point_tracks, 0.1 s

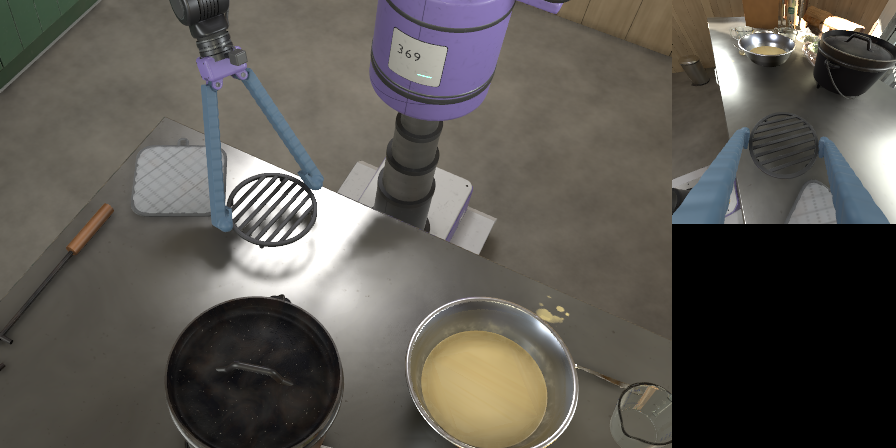R -131 -42 1595, 28 89 36, -84 41 -35, 177. Camera 1343, 6 -58 -81
0: (249.1, 145.4, 1.553)
1: (311.1, 182.2, 1.630)
2: (224.2, 222.0, 1.561)

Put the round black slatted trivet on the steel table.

0: (235.0, 152.9, 1.540)
1: (294.6, 192.3, 1.613)
2: (212.0, 228.0, 1.551)
